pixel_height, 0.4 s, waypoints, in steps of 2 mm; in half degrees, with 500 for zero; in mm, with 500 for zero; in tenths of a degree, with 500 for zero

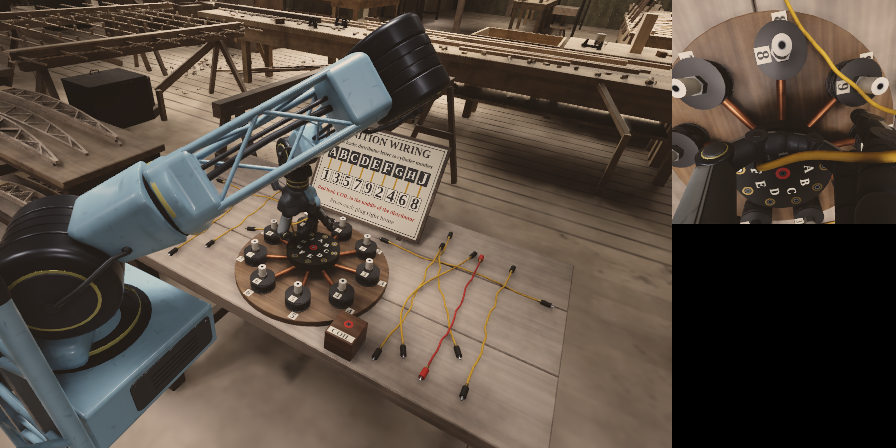R -67 683 923, 1 100 6, 69 -5 72, 0, tips 0 -7 156, 30 95 176, 0 9 159, -30 105 172. Base. Camera 1621, 3 56 83, 100 -6 0

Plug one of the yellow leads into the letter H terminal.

R297233475500500500574t500455519i500528482m500541520r500519485 B500500500
